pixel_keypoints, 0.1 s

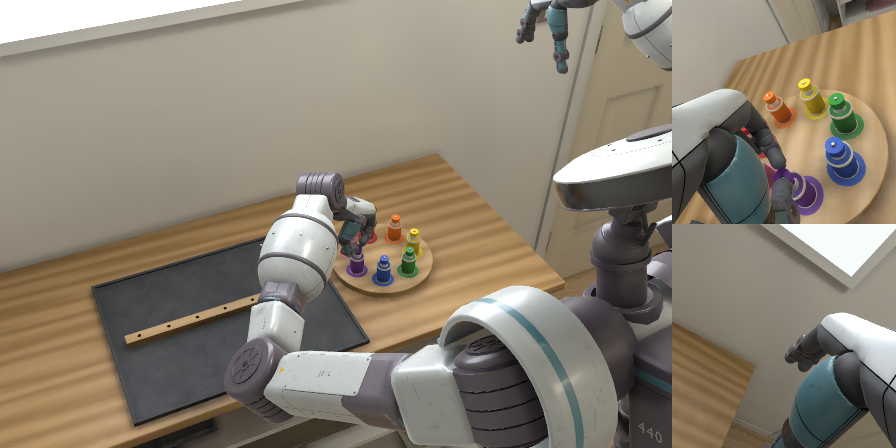R 433 -365 1591, -1 76 65, -36 -60 71, 119, tips 21 -14 152, 30 130 154, 6 130 155. L 51 56 1775, 1 80 60, -54 51 -67, 5, tips 24 -39 133, 27 -73 135, 9 -55 81. Camera 1272, 1 -77 -64

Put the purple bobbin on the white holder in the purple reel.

R715158500t500500500 L521475502519539503522534501t500497499i500503499m500500500
